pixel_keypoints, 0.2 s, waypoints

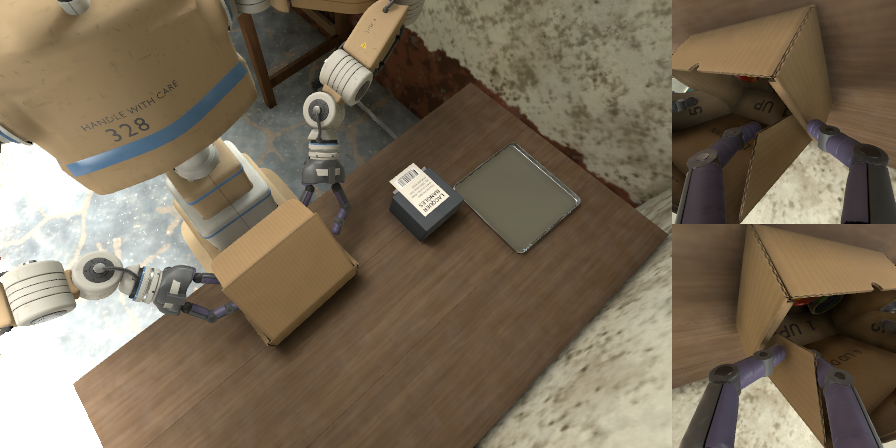R -188 150 659, 82 28 50, 39 -92 -11, 0, tips 0 -6 144, 0 8 147. L -28 12 709, -3 96 28, 87 -11 48, 46, tips 0 32 146, 0 -31 147. Base. Camera 1585, -3 -36 -93

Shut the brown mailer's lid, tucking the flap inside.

R339597502402620503405606503t500510496i500470481 L493408510500491512468491510t500500500i500499500 B500500500
